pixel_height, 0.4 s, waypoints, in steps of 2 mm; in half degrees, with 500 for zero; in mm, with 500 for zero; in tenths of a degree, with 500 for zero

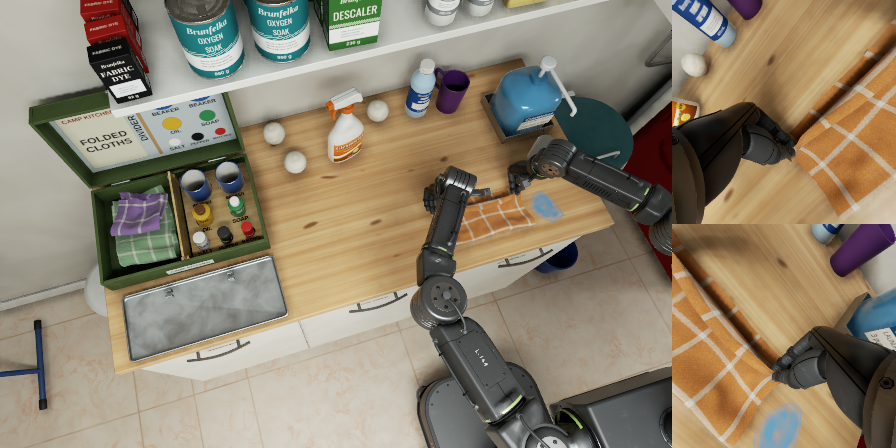R 504 1139 550, 16 92 -35, -39 39 83, 0, tips 13 34 105, 19 42 105, 5 42 106, -10 38 103, -24 40 92. L 292 1140 491, 6 92 -39, 15 -39 -91, 0, tips 12 -34 105, 17 -43 106, 2 -38 105, -10 -38 103, -23 -40 92. Base. Camera 2077, 1 93 37, 100 -1 0

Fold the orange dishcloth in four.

R513189467500500500531t500481499i499522500m499519499r500521500l500523500 L439208466500500500532t501520499i500480499m501479500r500479500l500476500 B500500500
